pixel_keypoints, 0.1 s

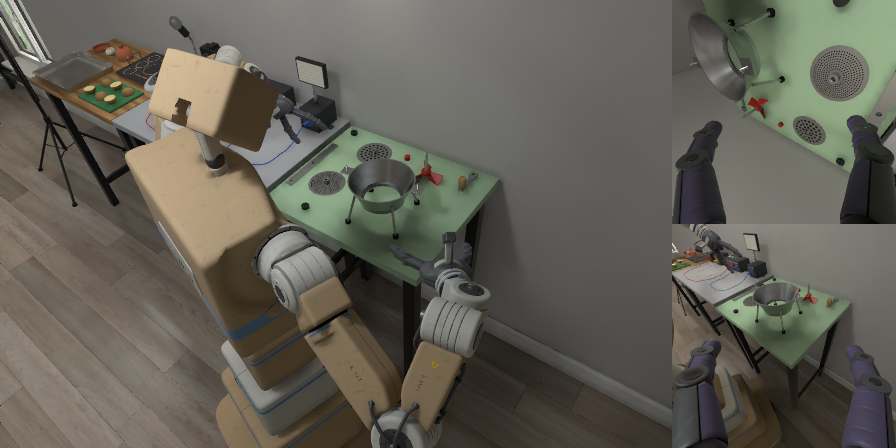R 193 51 988, -6 -35 94, 100 -3 5, 126, tips 0 -74 146, 0 74 147. L -81 -274 1472, 71 58 41, -58 13 81, 126, tips 0 75 146, 0 -74 147. Base. Camera 1046, -10 -70 -70

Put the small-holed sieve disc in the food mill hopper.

R609575500558537500629534500 L439322506453381493485341519 B500500500
